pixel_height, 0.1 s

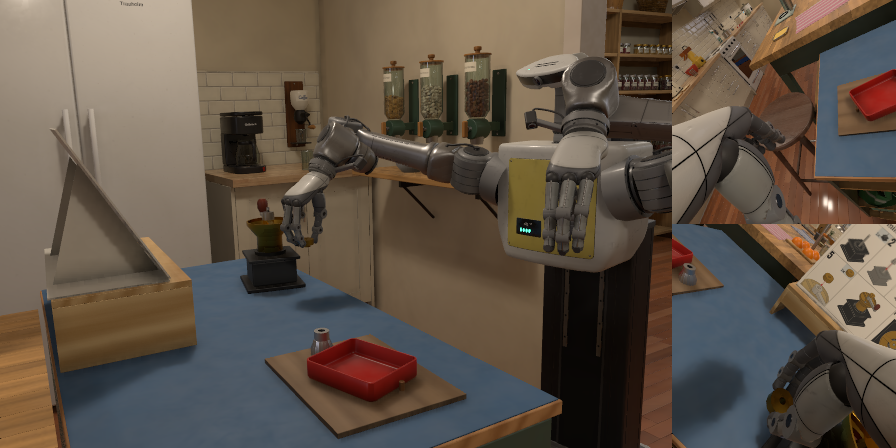R -74 265 1243, 0 100 1, -76 0 -65, 24, tips 15 29 134, 26 69 135, 6 70 135, -11 46 60. L 320 179 811, 0 100 0, 49 0 87, 104, tips 9 10 133, 25 -112 135, 6 -113 135, -11 -113 131. Base. Camera 390, -1 18 98, 100 4 0

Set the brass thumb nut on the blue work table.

R317260079500500500485t500513496i499495498m500493497r500499500 L562233211 B500500500
